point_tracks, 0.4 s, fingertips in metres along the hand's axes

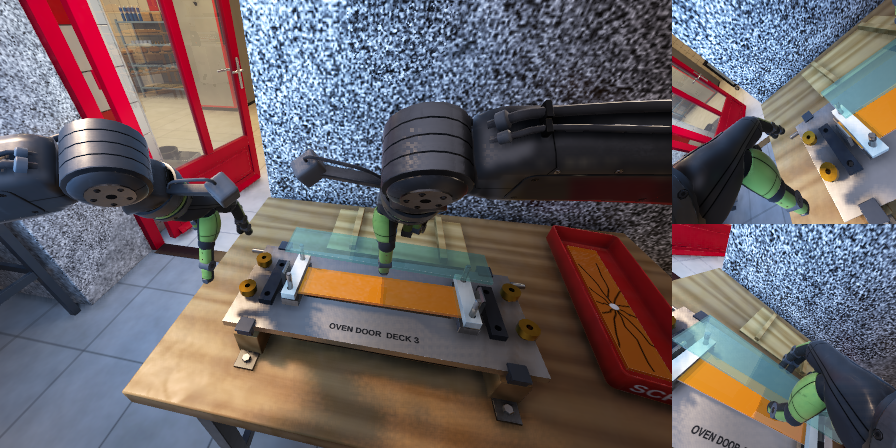R 75 40 413, 0 80 61, 19 -60 78, 51, tips 15 14 124, 23 80 125, 7 80 125, -10 42 56, -22 42 51. L -180 42 452, 0 80 59, -19 58 -79, 96, tips 15 12 123, 24 -105 125, 6 -106 125, -10 -40 66, -22 -39 60. Base. Camera 429, 0 -80 -59
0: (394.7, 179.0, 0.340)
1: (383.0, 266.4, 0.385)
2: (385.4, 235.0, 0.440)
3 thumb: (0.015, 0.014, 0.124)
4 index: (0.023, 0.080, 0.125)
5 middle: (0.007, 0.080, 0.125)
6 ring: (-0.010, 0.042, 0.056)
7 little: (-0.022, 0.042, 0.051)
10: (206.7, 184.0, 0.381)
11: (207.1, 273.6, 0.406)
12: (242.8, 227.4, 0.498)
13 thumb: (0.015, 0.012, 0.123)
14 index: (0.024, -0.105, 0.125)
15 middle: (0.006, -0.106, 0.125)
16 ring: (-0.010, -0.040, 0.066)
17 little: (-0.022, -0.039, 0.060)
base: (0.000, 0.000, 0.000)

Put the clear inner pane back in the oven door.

0: (392.6, 184.5, 0.329)
1: (381.3, 270.2, 0.379)
2: (383.3, 244.3, 0.423)
3 thumb: (0.016, 0.035, 0.121)
4 index: (0.023, 0.070, 0.124)
5 middle: (0.006, 0.070, 0.123)
6 ring: (-0.011, 0.042, 0.057)
10: (207.2, 184.0, 0.381)
11: (207.5, 273.5, 0.407)
12: (243.1, 227.3, 0.498)
13 thumb: (0.015, 0.013, 0.123)
14 index: (0.024, -0.106, 0.125)
